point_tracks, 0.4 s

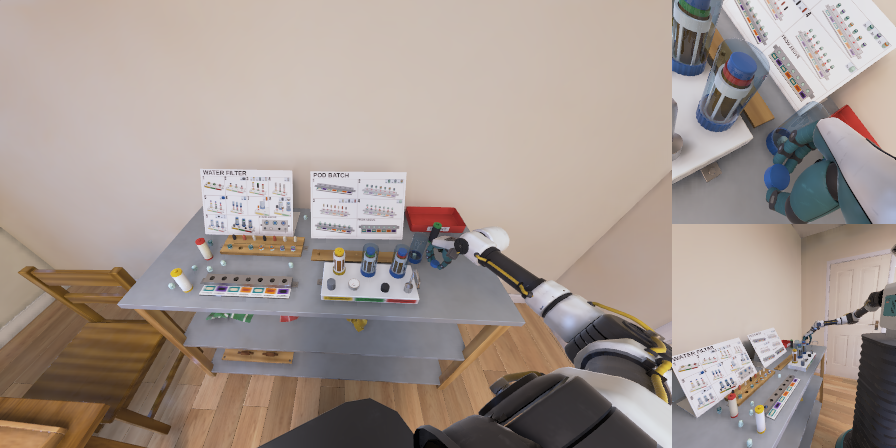R 358 137 802, 0 77 64, -42 -58 69, 24, tips 15 27 124, 24 66 125, 6 65 125, -10 41 58, -22 41 53. Base. Head -22 40. Camera 723, 0 -76 -64
0: (445.5, 236.9, 0.725)
1: (439.4, 265.5, 0.787)
2: (430.5, 257.0, 0.818)
3: (0.015, 0.027, 0.124)
4: (0.024, 0.066, 0.125)
5: (0.006, 0.065, 0.125)
6: (-0.010, 0.041, 0.058)
7: (-0.022, 0.041, 0.053)
base: (0.000, 0.000, 0.000)
head: (-0.386, 0.698)

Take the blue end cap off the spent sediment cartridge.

0: (439.7, 252.9, 0.774)
1: (433.2, 277.2, 0.841)
2: (427.7, 271.5, 0.861)
3: (0.016, 0.034, 0.122)
4: (0.024, 0.062, 0.124)
5: (0.006, 0.062, 0.124)
7: (-0.021, 0.041, 0.053)
head: (-0.387, 0.698)
